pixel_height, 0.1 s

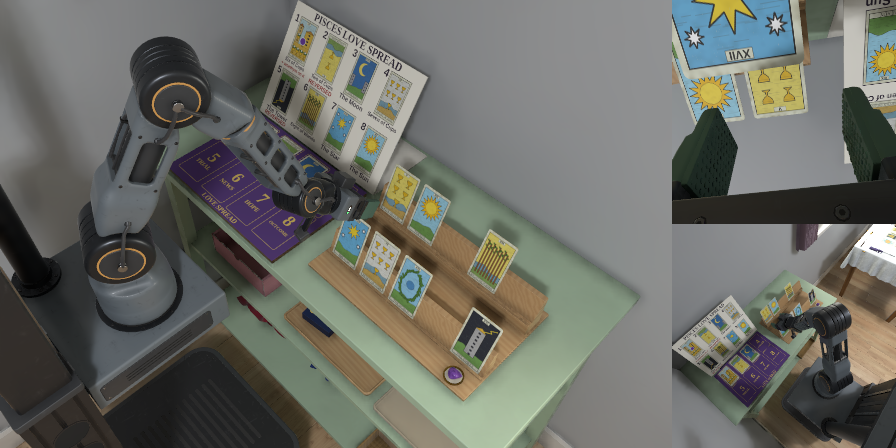R 43 963 882, 58 62 53, -69 3 72, 73. Base. Camera 1121, 0 76 64, 100 0 0

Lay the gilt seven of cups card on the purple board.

R364218151510500490500 B500500500
